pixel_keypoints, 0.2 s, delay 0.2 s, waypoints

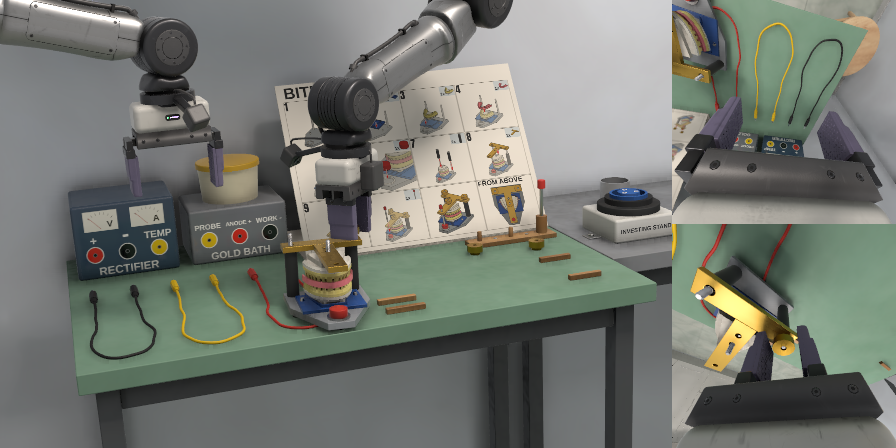R 21 4 1444, 6 96 27, 46 -26 85, 33. L -208 -57 1344, 6 96 26, -95 14 -27, 94. Base. Camera 1337, -6 -96 -26

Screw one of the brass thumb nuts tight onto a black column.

R509377500515508504512498496 L331297500 B500500500
